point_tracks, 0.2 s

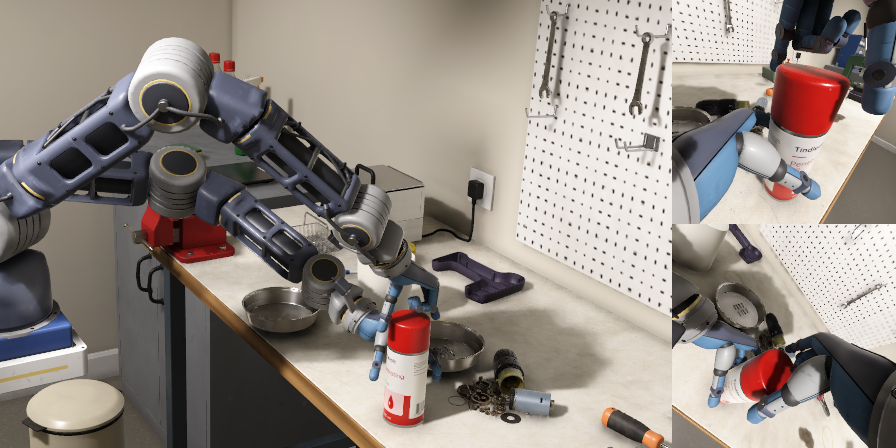R 113 148 1552, -4 94 34, 86 -14 50, 61, tips 13 -11 103, 13 89 104, 5 37 63, -8 34 56. L 109 235 1587, 13 79 -60, -98 2 -18, 81, tips 13 11 103, 20 -89 104, 5 -89 105, -8 -33 55. Camera 836, 4 -94 -34
0: (414.3, 246.3, 1.511)
1: (387.0, 324.1, 1.532)
2: (430.1, 314.1, 1.572)
3: (0.013, -0.011, 0.103)
4: (0.013, 0.089, 0.104)
5: (0.005, 0.037, 0.063)
6: (-0.008, 0.034, 0.056)
10: (391.7, 308.2, 1.659)
11: (373.0, 374.0, 1.577)
12: (435.2, 370.7, 1.596)
13: (0.013, 0.011, 0.103)
14: (0.020, -0.089, 0.104)
15: (0.005, -0.089, 0.105)
16: (-0.008, -0.033, 0.055)

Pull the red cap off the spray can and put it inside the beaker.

0: (414.3, 246.2, 1.511)
1: (387.0, 324.0, 1.532)
2: (430.1, 314.0, 1.572)
3: (0.013, -0.010, 0.103)
4: (0.014, 0.089, 0.104)
6: (-0.009, 0.034, 0.055)
10: (392.1, 308.5, 1.658)
11: (373.7, 374.4, 1.577)
12: (435.8, 371.0, 1.596)
13: (0.013, 0.010, 0.103)
14: (0.019, -0.089, 0.104)
16: (-0.008, -0.033, 0.056)
